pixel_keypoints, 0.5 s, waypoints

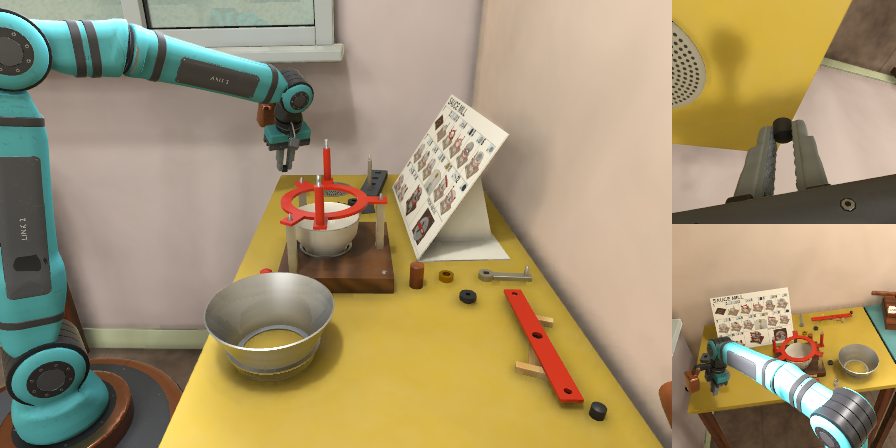R -140 -160 1221, -16 69 71, -89 22 -41, 16. Base. Camera 455, -2 -90 -43

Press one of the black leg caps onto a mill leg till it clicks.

R451319281451389295443391299 B500500500
